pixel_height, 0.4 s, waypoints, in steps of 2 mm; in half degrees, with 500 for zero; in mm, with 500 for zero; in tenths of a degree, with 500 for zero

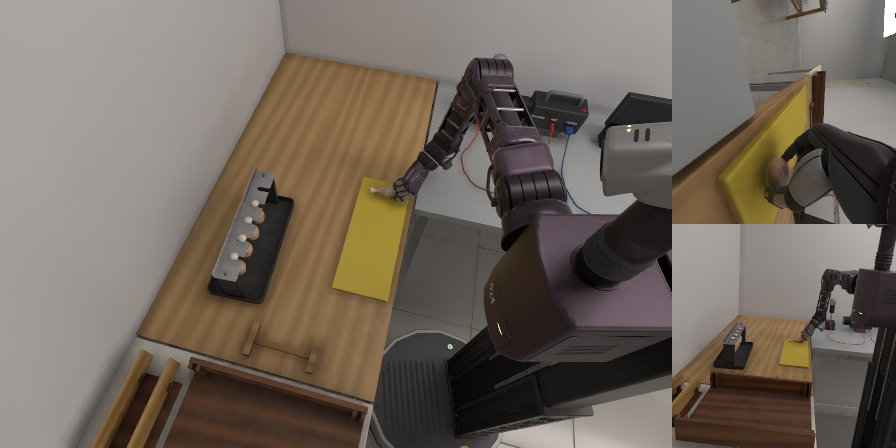R 187 944 688, -67 73 14, -20 0 -98, 18, tips 13 18 104, 13 60 105, 6 37 58, -8 34 52, -17 33 47. Base. Camera 1856, 1 85 52, 100 -1 0

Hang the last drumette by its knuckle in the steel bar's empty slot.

R395186468500500500485t501508498i501492498m500500497r500500497l500500497 B500500500
